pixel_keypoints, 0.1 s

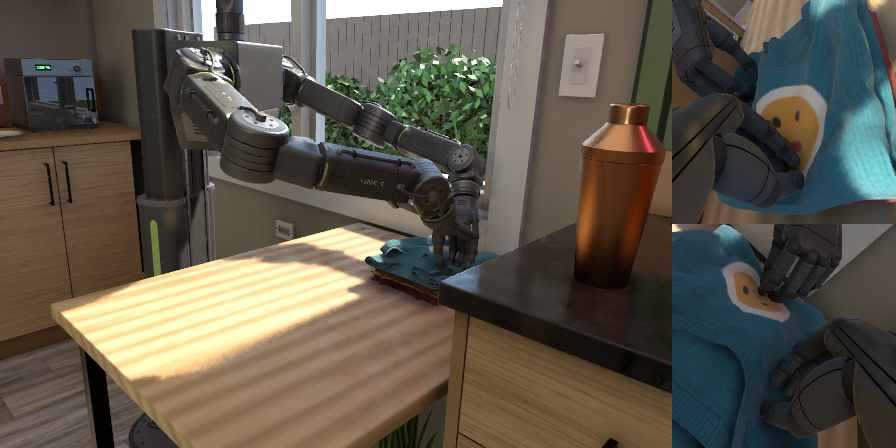R 213 81 1020, -2 96 28, 76 -17 62, 13, tips 13 27 104, 18 51 105, 3 52 105, -11 53 102, -23 54 92. L 260 57 1143, 6 98 20, 33 -21 92, 3, tips 13 -31 104, 17 -47 105, 3 -47 105, -11 -42 102, -23 -44 92. Base. Camera 421, 2 -96 -28

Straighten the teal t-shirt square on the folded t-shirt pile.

R614474501603567499615561503t500499500i500500500m500501500r500500500l500499500 L618458501620537504618543499t500500500i500500500m500500500r500500500l500500500 B500500500
